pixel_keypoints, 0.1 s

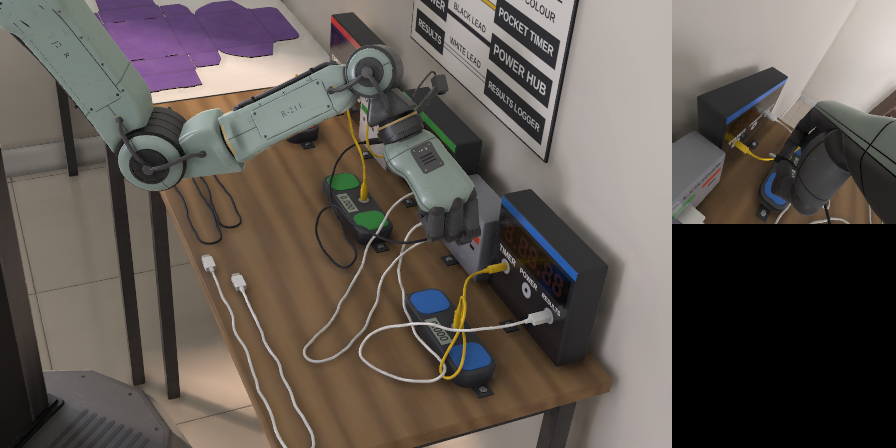R 164 19 1370, 14 77 62, 51 48 -71, 0, tips 22 43 128, 25 66 131, 8 54 76, -13 52 67. Base. Camera 1702, 4 -82 -57

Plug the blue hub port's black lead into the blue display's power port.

R629471480632553488641568486t506527483i506476482m500500501r500500500
